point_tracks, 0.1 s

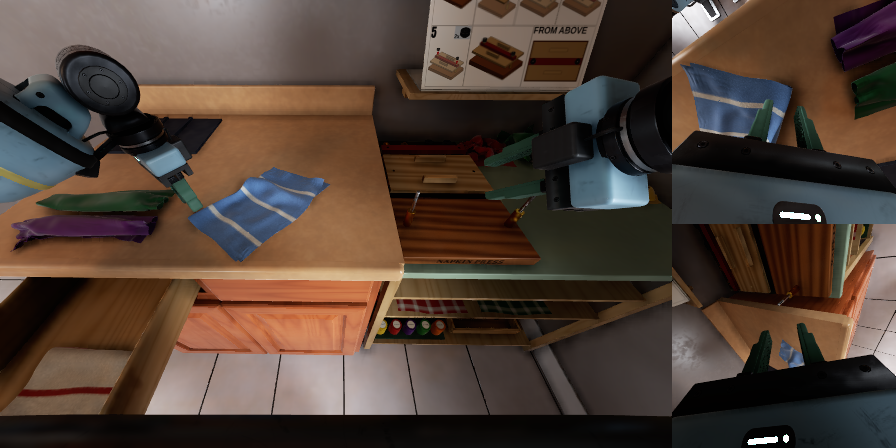R 223 -64 308, -20 6 98, -1 100 -7, 37. L -290 -47 444, 6 65 76, -77 -45 45, 31. Base. Head 0 49. Camera 1256, 0 -66 -75
0: (625.0, 138.8, 0.191)
1: (496.0, 156.2, 0.310)
2: (497.7, 196.7, 0.306)
10: (146.5, 143.4, 0.354)
11: (182.8, 194.1, 0.456)
12: (195.1, 204.3, 0.433)
base: (0.000, 0.000, 0.000)
head: (0.001, 0.848)

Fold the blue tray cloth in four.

0: (624.2, 138.9, 0.191)
1: (495.7, 156.3, 0.310)
2: (497.4, 196.7, 0.306)
10: (151.1, 148.0, 0.361)
11: (185.3, 197.2, 0.463)
12: (197.5, 207.4, 0.440)
head: (0.003, 0.848)
